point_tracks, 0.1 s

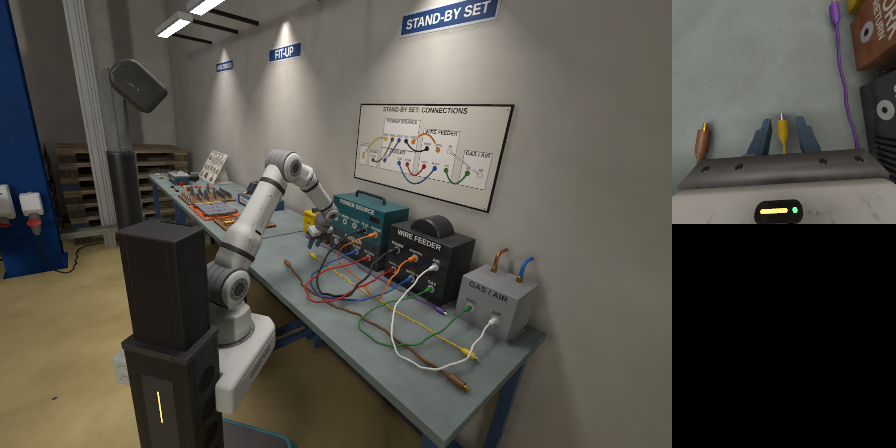R -105 100 1449, -34 71 62, 78 -16 61, 35. Base. Camera 616, 7 -95 -31
0: (320.6, 226.3, 1.374)
1: (307.9, 245.3, 1.432)
2: (317.4, 243.0, 1.465)
base: (0.000, 0.000, 0.000)

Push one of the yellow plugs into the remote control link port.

0: (320.5, 227.0, 1.374)
1: (307.8, 245.9, 1.432)
2: (317.4, 243.6, 1.465)
